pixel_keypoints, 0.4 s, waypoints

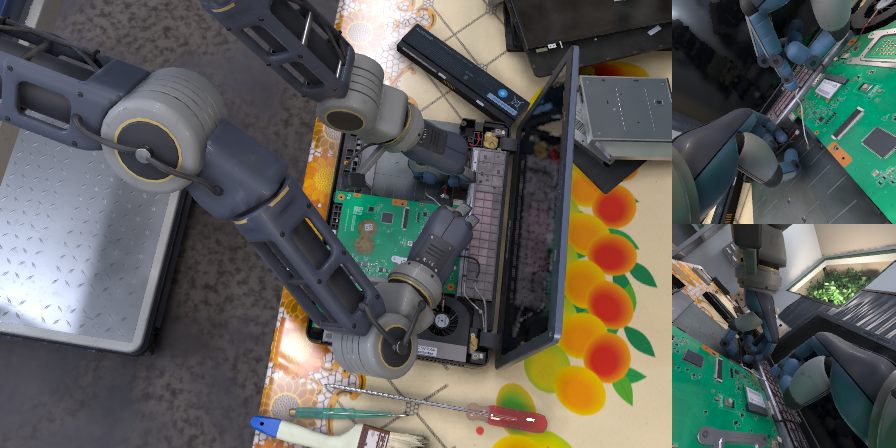R 149 -8 938, 39 -26 88, 41 -81 -42, 0, tips 17 37 67, 14 40 104, 5 36 62, -8 34 56. L 146 -58 1006, 16 36 92, -96 -14 22, 7, tips 14 -26 91, 15 -53 92, 5 -37 62, -9 -33 55. Camera 936, -2 -34 -94

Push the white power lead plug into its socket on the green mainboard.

R589529500t500500500i500500501m500500500r500500500 L602376501597434500613437502t500495500i501509500m500500501r500500500
